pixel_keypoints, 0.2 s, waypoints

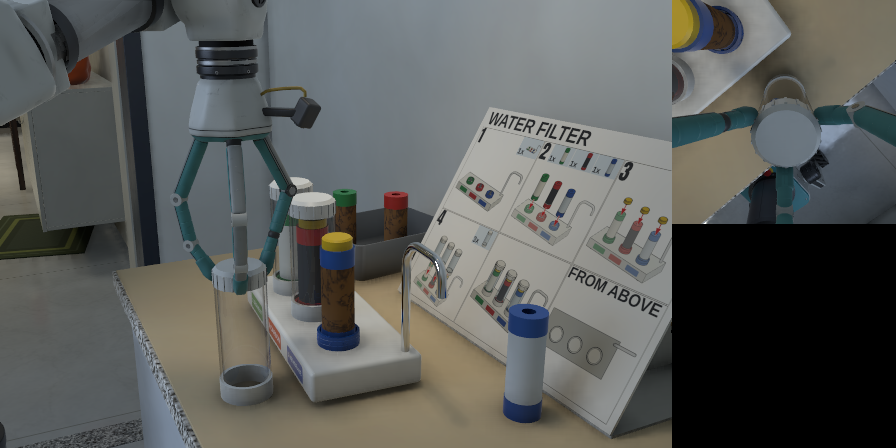R -102 50 761, 2 96 28, -75 20 -63, 50, tips 0 -31 199, 28 18 199, -26 16 199. Base. Camera 409, -1 -96 -29

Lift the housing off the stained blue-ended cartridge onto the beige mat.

R397404500424561494381580507t501510498i483488495m514495496 B500500500
